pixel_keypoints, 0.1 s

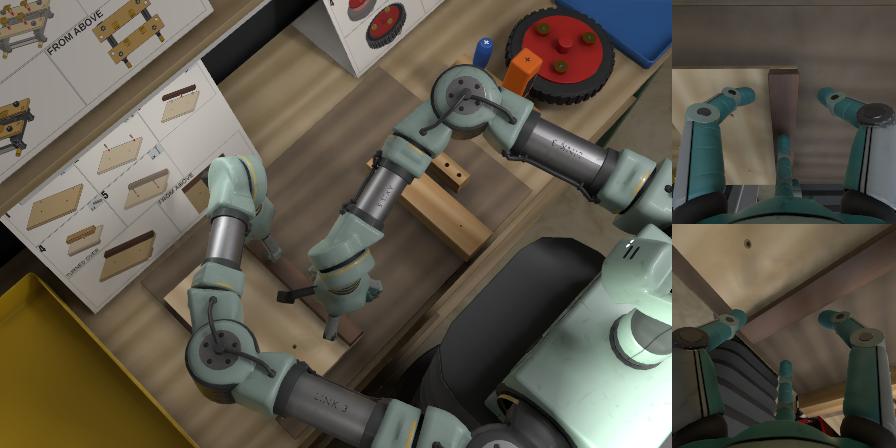R 8 136 1305, 0 37 93, 27 -89 36, 87, tips 0 -55 147, 44 26 149, -40 26 149. L -147 24 1365, 0 37 93, 24 -90 35, 77, tips 0 50 147, 41 -21 148, -37 -21 148. Base. Camera 1345, 0 -37 -93

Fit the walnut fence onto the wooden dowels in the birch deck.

R529538505512625502540525507t500491499i510506498m487507498 L406476460425466467402567459t500509499i513493498m481489499
